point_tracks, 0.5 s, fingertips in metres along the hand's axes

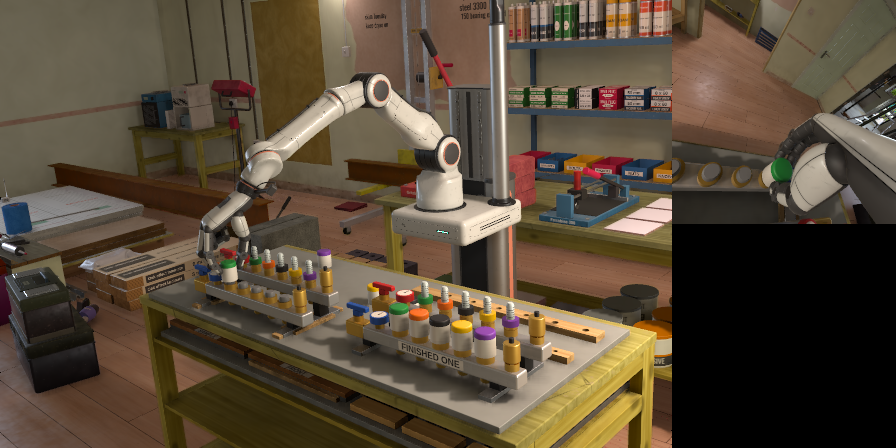R -285 108 1966, 9 96 28, -94 17 -30, 33, tips 21 39 177, 34 94 178, 9 92 178, -14 61 79, -31 59 73. Base. Camera 742, -8 -96 -27
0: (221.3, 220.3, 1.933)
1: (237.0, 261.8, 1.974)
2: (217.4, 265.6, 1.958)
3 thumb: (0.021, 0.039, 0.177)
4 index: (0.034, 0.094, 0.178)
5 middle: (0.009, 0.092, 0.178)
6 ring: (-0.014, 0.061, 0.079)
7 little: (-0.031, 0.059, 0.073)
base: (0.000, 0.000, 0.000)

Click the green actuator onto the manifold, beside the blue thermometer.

0: (221.7, 221.6, 1.934)
1: (234.6, 263.6, 1.973)
2: (220.5, 266.3, 1.961)
3 thumb: (0.023, 0.061, 0.170)
4 index: (0.032, 0.081, 0.175)
5 middle: (0.009, 0.083, 0.174)
7 little: (-0.030, 0.059, 0.073)
